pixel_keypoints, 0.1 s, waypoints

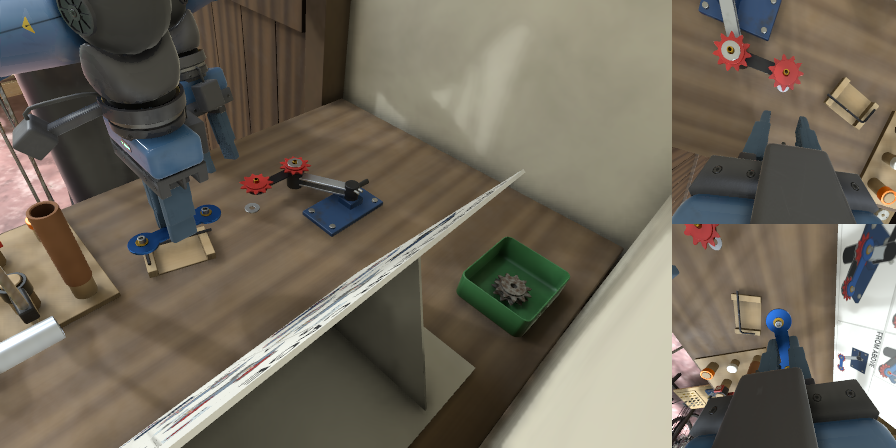R -176 -3 465, -6 73 68, 70 52 -49, 17. L -182 -102 652, 22 83 51, -58 53 -62, 38. Base. Camera 1276, 6 -73 -68

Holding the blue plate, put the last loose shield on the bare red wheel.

R315349501336487492345502509 L352283500367412500395388500 B500500500
